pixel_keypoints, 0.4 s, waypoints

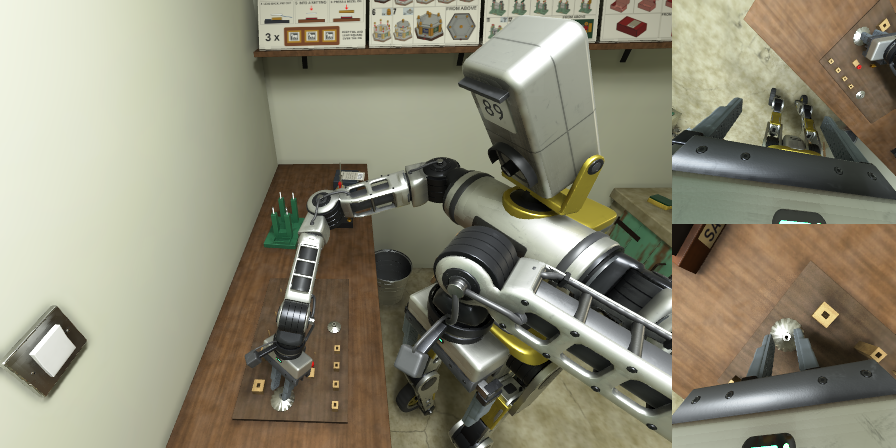R -128 384 737, -19 91 36, -76 -37 53, 28. L 140 205 434, 3 79 61, -47 -53 71, 110. Base. Camera 809, -3 -79 -61

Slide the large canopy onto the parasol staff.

R452692520451760519439740518 L618642500 B500500500
